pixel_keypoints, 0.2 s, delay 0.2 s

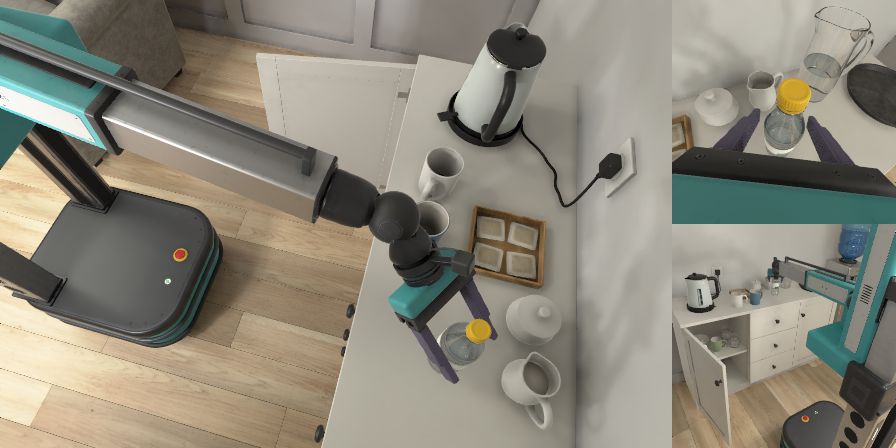R 213 205 682, 50 80 34, -73 60 -33, 88. Camera 1612, 2 -46 -89

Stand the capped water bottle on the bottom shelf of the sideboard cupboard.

R596611519649656515609728515
